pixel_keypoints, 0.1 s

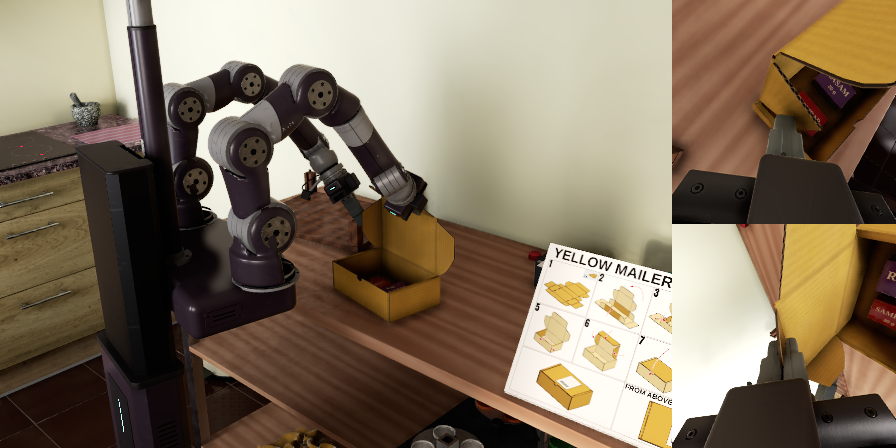R 186 -39 1747, 35 25 91, -50 86 -4, 6. L 67 -10 1920, 55 84 3, -32 24 -92, 0. Base. Camera 845, -3 -93 -36

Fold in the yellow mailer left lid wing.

R565451501581468501577480501 L503435495528496494530493494 B500500500
